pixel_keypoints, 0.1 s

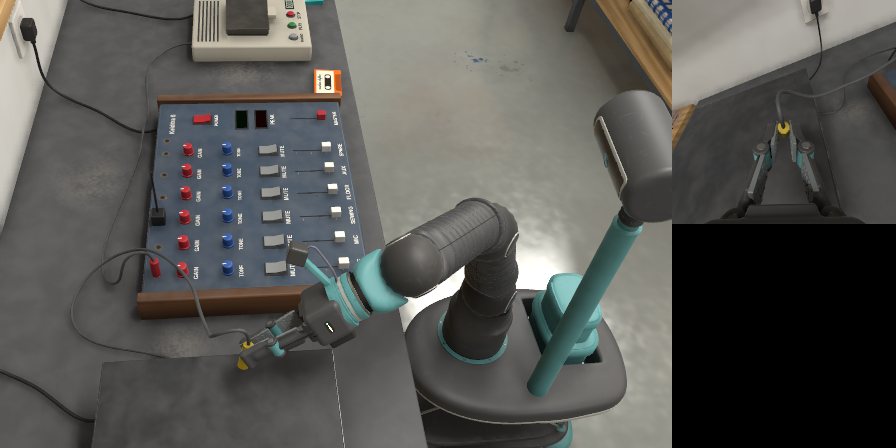R -107 164 905, -87 48 13, -11 -45 89, 13. Camera 1008, 7 -68 -73

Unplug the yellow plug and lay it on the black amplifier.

R506652497431730509429715497
